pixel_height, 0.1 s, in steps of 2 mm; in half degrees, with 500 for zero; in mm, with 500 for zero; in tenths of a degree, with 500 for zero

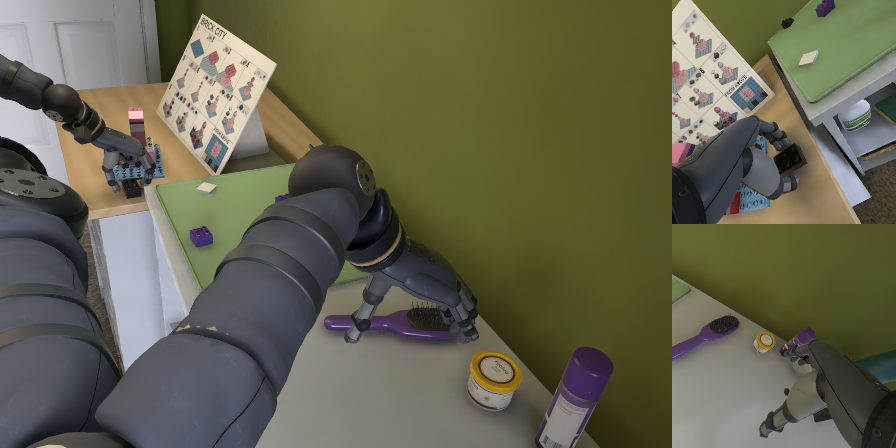R 114 441 465, 0 100 0, 96 0 28, 96, tips 15 -12 123, 21 106 124, 4 106 125, -13 107 122, -28 104 102. L -395 669 1097, 1 100 0, -88 1 -48, 42, tips 15 -18 124, 24 -75 125, 6 -76 125, -10 -40 66, -21 -39 60. Base. Camera 1492, 5 56 83, 100 -9 0

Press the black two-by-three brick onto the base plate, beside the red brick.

R404325525 L129183411500500500491t500495500i500505500m500505500r500500500l500500500
